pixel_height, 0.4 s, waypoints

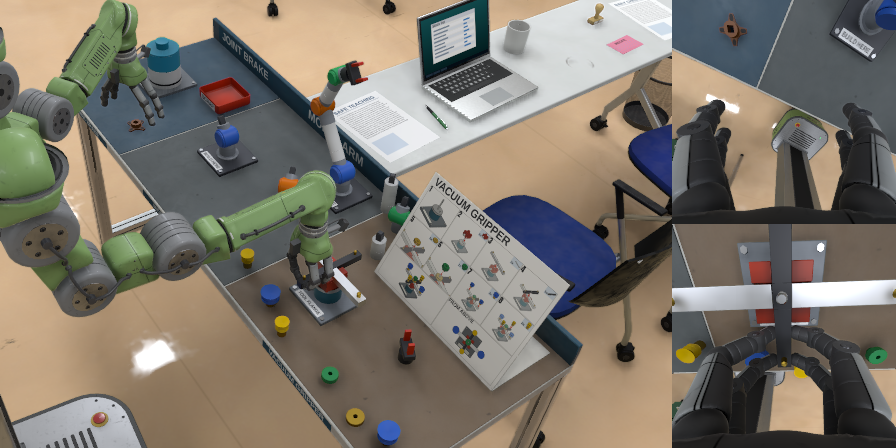R 37 1297 1166, 0 100 0, 59 0 -81, 12, tips 19 -14 145, 18 14 145, -18 14 145, -18 -14 145. L -427 1215 1636, 2 100 1, 88 -1 -48, 126, tips 18 74 147, 18 -74 147, -18 -74 147, -18 74 147. Base. Camera 1400, 5 70 72, 100 -7 0

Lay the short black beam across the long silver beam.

R309271119500500500505t500497500i500502500m500504500r500497500 L131107185 B500500500
